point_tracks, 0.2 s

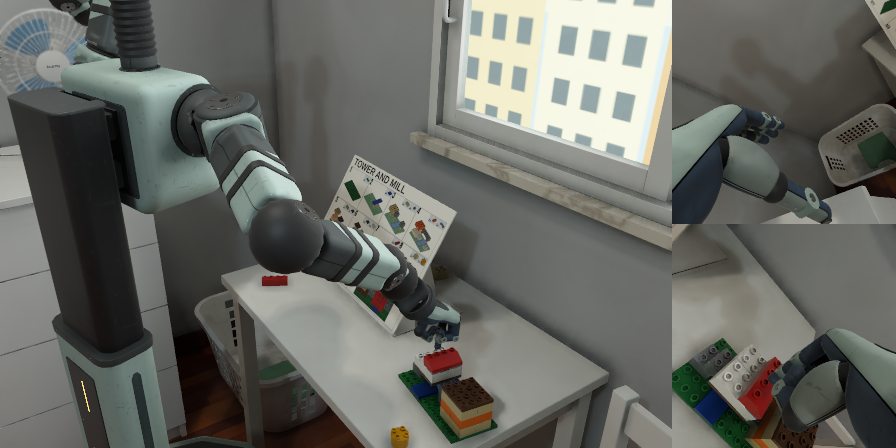R 181 220 1101, 2 90 44, 89 -22 40, 0, tips 18 37 67, 14 45 106, 5 37 62, -8 34 56. L -475 -346 1482, 1 90 43, -67 33 -67, 81, tips 13 10 103, 18 -89 104, 3 -90 105, -11 -90 102. Base. Camera 792, -1 -90 -43
0: (438.2, 287.9, 1.048)
1: (430.0, 345.6, 1.097)
2: (439.2, 342.4, 1.105)
3: (0.018, 0.037, 0.067)
4: (0.014, 0.045, 0.106)
5: (0.005, 0.037, 0.062)
6: (-0.008, 0.034, 0.056)
10: (132.7, 30.5, 1.430)
11: (121.9, 85.1, 1.449)
12: (158.2, 78.0, 1.516)
13: (0.013, 0.010, 0.103)
14: (0.018, -0.089, 0.104)
15: (0.003, -0.090, 0.105)
16: (-0.011, -0.090, 0.102)
base: (0.000, 0.000, 0.000)

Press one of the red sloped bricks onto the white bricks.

0: (442.0, 288.8, 1.051)
1: (433.4, 346.4, 1.100)
2: (442.7, 343.3, 1.107)
3: (0.019, 0.038, 0.068)
4: (0.014, 0.040, 0.104)
6: (-0.008, 0.034, 0.055)
10: (133.0, 30.7, 1.430)
11: (122.0, 85.4, 1.449)
12: (158.3, 78.3, 1.516)
